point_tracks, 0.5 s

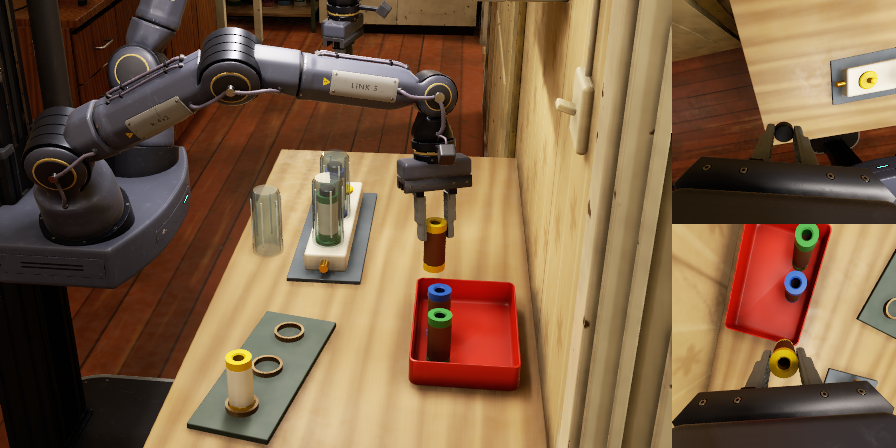R 161 11 1523, 5 96 28, -97 11 -19, 35. L 17 -317 1990, 1 89 46, -39 42 -82, 26. Base. Camera 839, -1 -89 -46
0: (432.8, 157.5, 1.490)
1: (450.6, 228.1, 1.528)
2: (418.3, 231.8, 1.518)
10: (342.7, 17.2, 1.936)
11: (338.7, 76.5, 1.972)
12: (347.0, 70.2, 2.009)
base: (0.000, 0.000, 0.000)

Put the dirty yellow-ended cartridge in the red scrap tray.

0: (438.6, 170.0, 1.451)
1: (447.6, 243.0, 1.488)
2: (435.6, 244.9, 1.482)
10: (342.7, 17.1, 1.935)
11: (341.1, 74.6, 1.982)
12: (344.7, 71.9, 1.998)
